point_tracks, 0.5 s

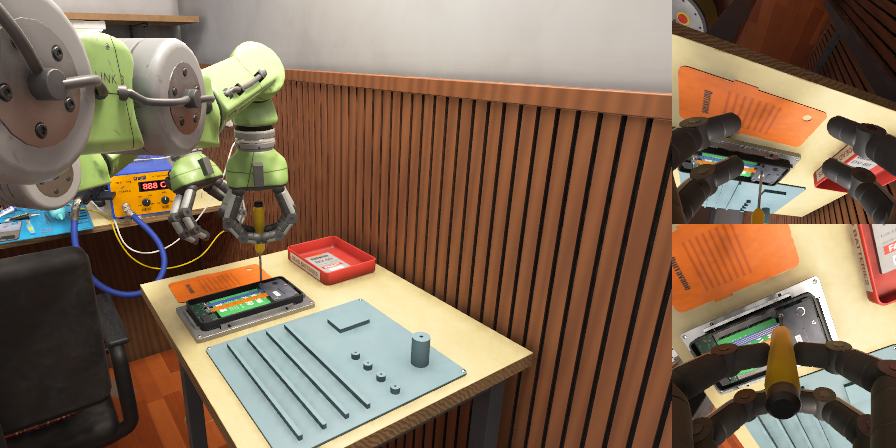R -120 26 786, 0 94 33, 98 -7 19, 11, tips 19 -14 130, 18 13 131, -18 6 130, -18 -6 130. L -223 16 921, 35 94 6, 60 -27 75, 60, tips 18 38 138, 18 -38 139, -18 -39 139, -18 38 139. Base. Camera 1218, 0 -94 -34
0: (255.7, 166.0, 0.746)
1: (250.2, 240.3, 0.783)
2: (269.7, 238.8, 0.789)
3: (0.019, -0.014, 0.130)
4: (0.018, 0.013, 0.131)
5: (-0.018, 0.006, 0.130)
6: (-0.018, -0.006, 0.130)
10: (192.9, 171.3, 0.914)
11: (232.4, 225.6, 0.952)
12: (198.8, 237.8, 0.891)
13: (0.018, 0.038, 0.138)
14: (0.018, -0.038, 0.139)
15: (-0.018, -0.039, 0.139)
16: (-0.018, 0.038, 0.139)
base: (0.000, 0.000, 0.000)

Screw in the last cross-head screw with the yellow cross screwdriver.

0: (256.1, 169.2, 0.749)
1: (254.1, 242.8, 0.787)
2: (266.6, 241.9, 0.790)
3: (0.019, -0.005, 0.125)
4: (0.022, -0.001, 0.123)
5: (-0.018, -0.005, 0.122)
6: (-0.018, 0.006, 0.122)
10: (192.9, 171.3, 0.914)
11: (232.4, 225.7, 0.952)
12: (198.8, 237.9, 0.891)
14: (0.018, -0.039, 0.138)
16: (-0.018, 0.039, 0.139)
